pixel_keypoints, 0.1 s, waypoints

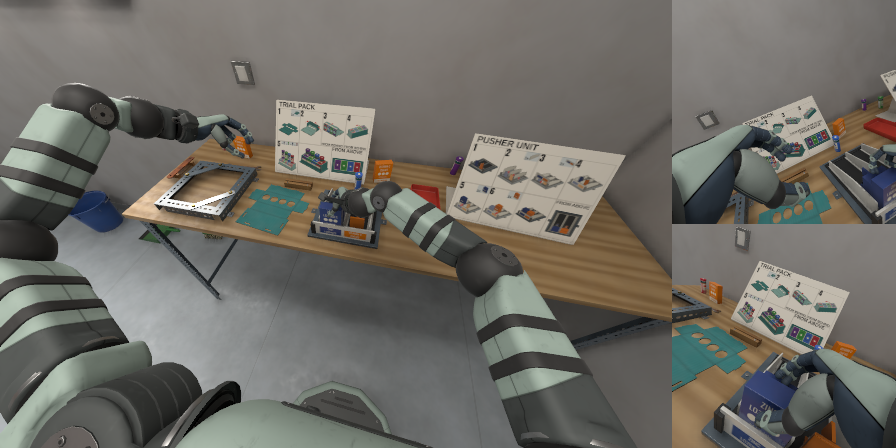R -14 -55 720, -49 44 75, 21 -78 59, 43, tips 12 8 105, 20 64 106, 6 63 106, -8 35 51. L -231 -195 565, 57 48 67, -17 86 -47, 39, tips 12 -14 105, 20 -65 105, 5 -66 105, -8 -34 55. Base. Camera 637, 0 -66 -75

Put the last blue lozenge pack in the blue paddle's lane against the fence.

R515442498493486496497461503t500502500i500502500m500502500r500499503 L362325501404394503411373497t500500500i500501500m500499500r500500500 B500500500
